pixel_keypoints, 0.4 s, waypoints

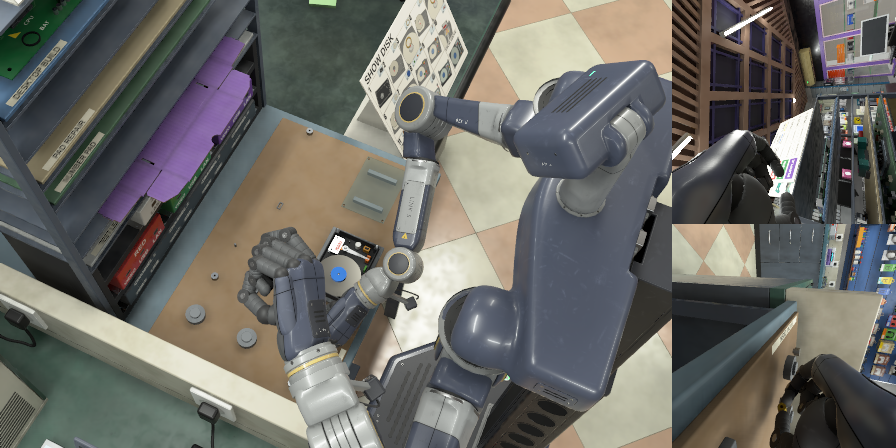R -52 209 1546, -79 13 60, -23 85 -48, 0, tips 18 35 106, 19 56 108, 7 44 65, -10 41 58, -22 41 53. L -101 41 884, -78 -41 47, -37 91 17, 10, tips 17 -29 106, 18 -65 107, 6 -43 74, -10 -40 66, -21 -39 60. Base. Camera 2359, 3 -48 -88

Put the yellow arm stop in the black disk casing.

R513644487476648498471659496t500502499i500498499m500499502r500501501l500499501 L492622500t500500500i500500500m500500500r500500500l501500499 B500500500
